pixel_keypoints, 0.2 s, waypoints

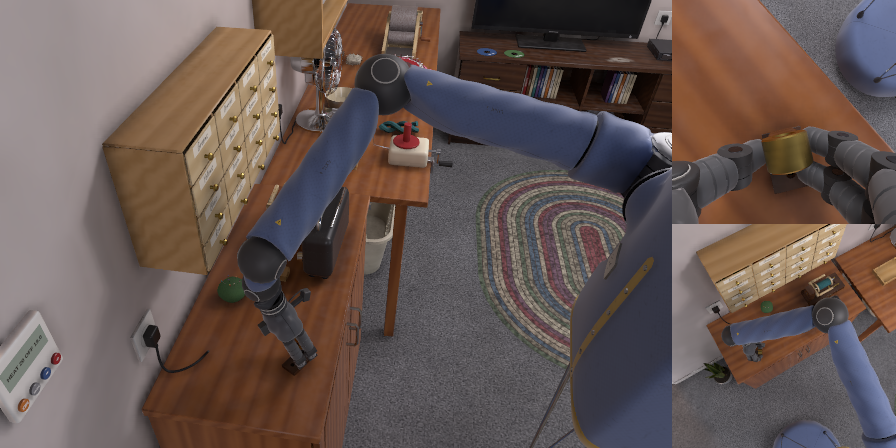R -91 294 1268, 22 67 71, 58 49 -65, 24, tips 0 -24 176, 15 22 178, -15 22 178. Camera 1074, 0 -77 -63

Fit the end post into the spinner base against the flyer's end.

R446643500457677498465692502t500508498i500494498m500494498
